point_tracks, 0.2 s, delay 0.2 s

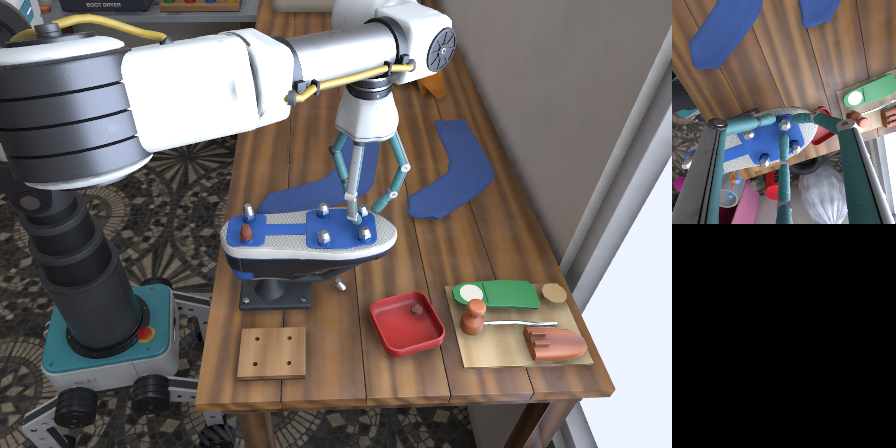R 39 -25 803, -1 72 69, 65 53 -54, 30, tips 0 -22 200, 19 11 200, -18 11 199. Base. Camera 710, 1 -72 -70
0: (364.6, 142.0, 0.720)
1: (349.6, 198.5, 0.817)
2: (371.8, 215.3, 0.790)
3: (0.000, -0.022, 0.200)
4: (0.019, 0.011, 0.200)
5: (-0.018, 0.011, 0.199)
base: (0.000, 0.000, 0.000)

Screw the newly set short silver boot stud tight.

0: (364.7, 141.9, 0.720)
1: (344.2, 206.0, 0.804)
2: (377.0, 207.2, 0.803)
4: (0.019, 0.010, 0.199)
